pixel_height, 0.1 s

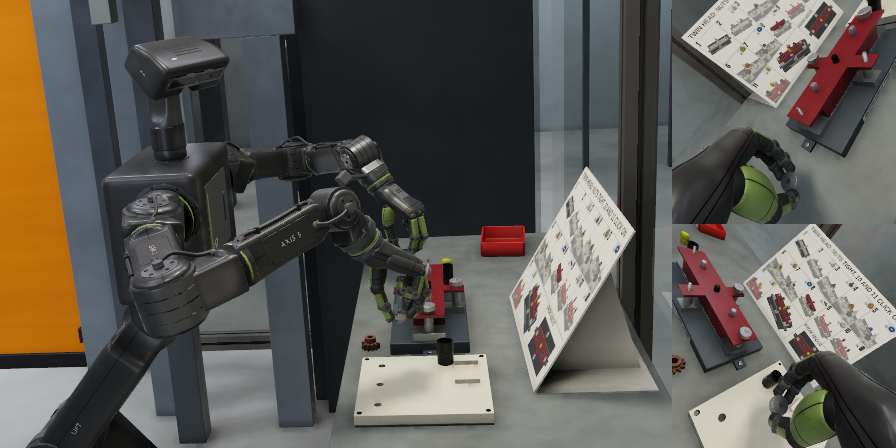R 61 575 1437, 1 100 0, 92 -1 39, 17, tips 15 31 124, 24 63 125, 6 62 125, -10 43 56, -22 41 51. L 100 623 1912, 0 100 1, -85 -1 53, 17, tips 15 -31 124, 24 -63 126, 6 -62 125, -10 -42 56, -22 -42 51. Base. Camera 703, -2 28 96, 100 7 0

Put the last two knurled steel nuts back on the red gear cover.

R398299129500494500485t501513496i499492497m500494498r500500500l501500500 L404235109500508501485t501486496i499507498m500507498r500500500l500500500 B500500500
